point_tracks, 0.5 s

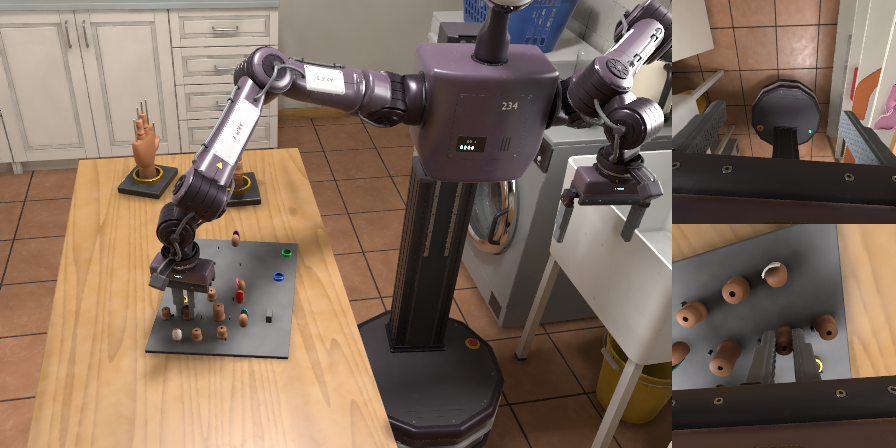R -293 168 1295, -5 80 59, -98 -15 11, 15. L 436 16 1113, -6 80 59, -99 1 -11, 110. Base. Camera 1829, 6 -81 -59
0: (180.7, 261.6, 1.224)
1: (194.6, 309.8, 1.293)
2: (177.4, 306.9, 1.297)
10: (614.4, 172.2, 1.042)
11: (555.8, 232.9, 1.106)
12: (628.9, 232.0, 1.120)
base: (0.000, 0.000, 0.000)

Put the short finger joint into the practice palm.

0: (172.5, 233.6, 1.220)
1: (183.1, 282.9, 1.290)
2: (173.4, 281.3, 1.292)
10: (614.6, 172.2, 1.042)
11: (556.0, 233.0, 1.106)
12: (629.1, 232.1, 1.120)
